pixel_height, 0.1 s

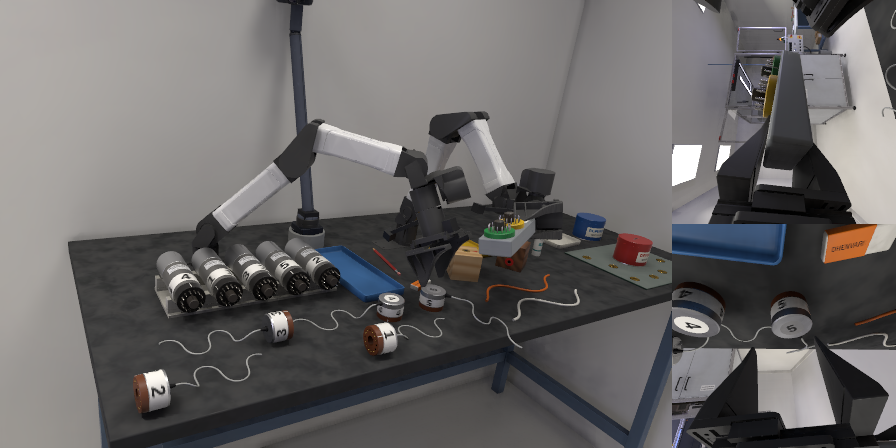R 256 466 1045, 38 87 -33, 63 2 78, 75. L 420 336 1041, -29 -1 -96, 19 98 -7, 34. Camera 541, 3 33 94, 100 -10 0

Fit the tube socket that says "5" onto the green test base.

R431276075500500499500 L517228205500500500490
